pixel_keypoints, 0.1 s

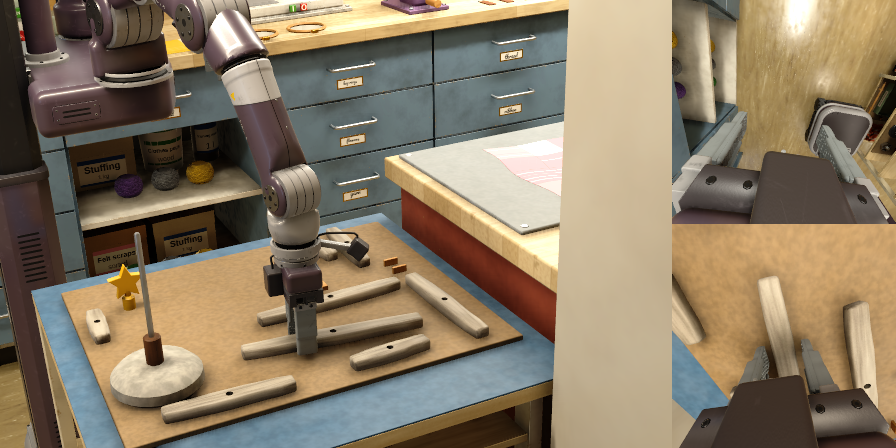R -48 161 1420, 5 92 39, -27 -36 89, 45. L -293 -378 2433, 5 92 40, 40 35 -85, 94. Base. Camera 737, -5 -92 -40

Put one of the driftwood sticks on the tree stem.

R460553500467672513463660488 L376198500388278500374263500 B500500500
